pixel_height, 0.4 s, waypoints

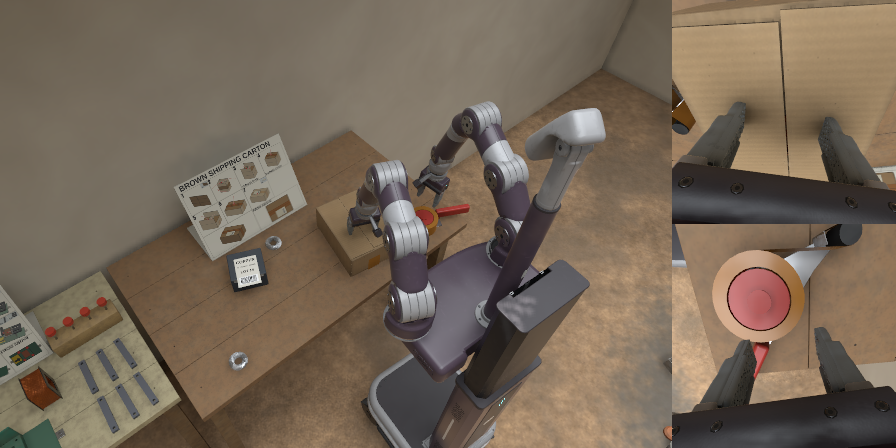R 321 1376 1205, -7 100 3, -73 -8 68, 60. L 77 1376 1069, -6 97 22, -97 0 -25, 75. Base. Camera 1494, -1 78 62, 100 1 0

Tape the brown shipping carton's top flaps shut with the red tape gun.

R439198112494560494507 L361228111499500499501 B500500500
